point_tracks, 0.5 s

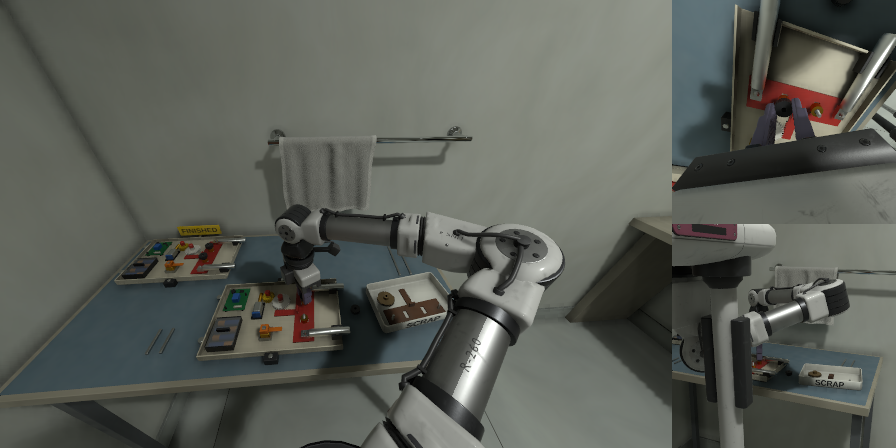R -83 185 587, 0 83 56, 54 47 -70, 23. Base. Camera 520, 0 -83 -56
0: (299.0, 259.9, 0.520)
1: (299.8, 288.3, 0.602)
2: (307.0, 299.4, 0.572)
base: (0.000, 0.000, 0.000)

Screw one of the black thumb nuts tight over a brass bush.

0: (298.9, 259.9, 0.520)
1: (304.4, 285.1, 0.611)
2: (302.1, 303.1, 0.563)
